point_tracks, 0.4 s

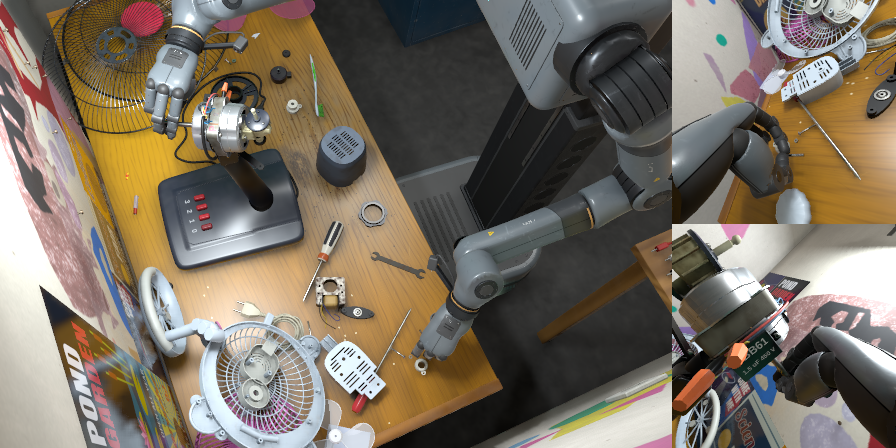R -286 -162 1137, -28 86 43, -9 42 -90, 0, tips 16 43 121, 24 50 124, 6 50 121, -14 43 56. L 187 244 1364, -5 38 92, 51 -79 35, 0, tips 17 -38 107, 24 -51 109, 6 -45 65, -13 -42 58. Base. Camera 1384, 4 -38 -93
0: (180.5, 60.3, 1.086)
1: (169.7, 126.4, 1.146)
2: (165.9, 129.8, 1.128)
3: (0.016, 0.043, 0.121)
4: (0.024, 0.050, 0.124)
5: (0.006, 0.050, 0.121)
6: (-0.014, 0.043, 0.056)
10: (437.4, 328.6, 1.253)
11: (428.5, 338.0, 1.367)
12: (424.0, 346.3, 1.360)
13: (0.017, -0.038, 0.107)
14: (0.024, -0.051, 0.109)
15: (0.006, -0.045, 0.065)
16: (-0.013, -0.042, 0.058)
base: (0.000, 0.000, 0.000)

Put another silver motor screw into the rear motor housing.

0: (181.1, 59.7, 1.085)
1: (169.3, 125.4, 1.146)
2: (165.4, 128.8, 1.127)
3: (0.022, 0.071, 0.106)
4: (0.023, 0.032, 0.115)
5: (0.006, 0.041, 0.116)
6: (-0.013, 0.043, 0.057)
10: (438.0, 327.9, 1.246)
11: (429.0, 337.4, 1.361)
12: (424.4, 345.8, 1.354)
13: (0.018, -0.040, 0.106)
14: (0.024, -0.048, 0.107)
16: (-0.013, -0.041, 0.059)
